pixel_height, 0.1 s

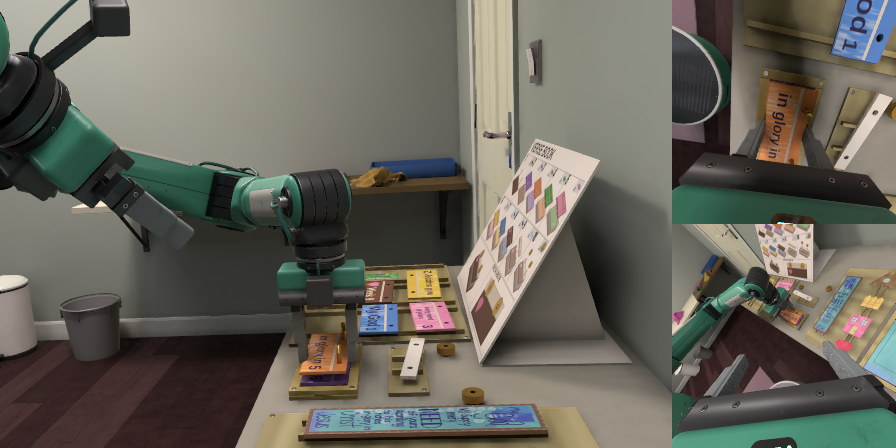R -174 72 564, 34 60 72, 63 42 -65, 110. L -32 329 835, 0 100 0, 100 0 -8, 54. Camera 354, -1 18 98, 100 6 0

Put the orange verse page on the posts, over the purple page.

R139196283 L327351025500500500512
